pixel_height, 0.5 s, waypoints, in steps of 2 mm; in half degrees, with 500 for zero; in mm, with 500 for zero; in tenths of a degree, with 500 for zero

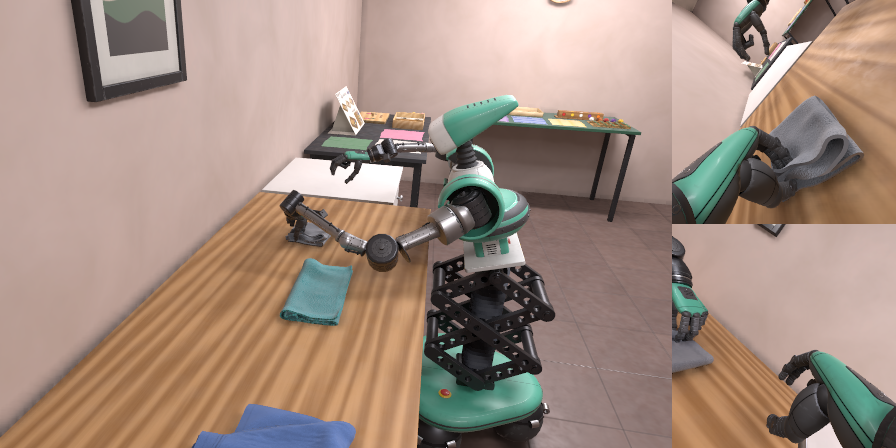R 38 586 1884, -53 84 -6, -84 -54 -9, 50, tips 15 14 124, 23 79 125, 7 79 125, -10 40 66, -22 39 60. L -109 718 1599, -13 97 22, -20 19 -96, 17, tips 15 -29 125, 24 -61 126, 6 -61 126, -10 -40 66, -22 -39 60. Base. Camera 1540, 1 39 92, 100 -3 0

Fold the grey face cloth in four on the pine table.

R339175477500500500501t500500500i500500500m500500500r500501499l500500500 L298234410496500500483t500496500i500505499m500510500r500500500l500500500 B500500500
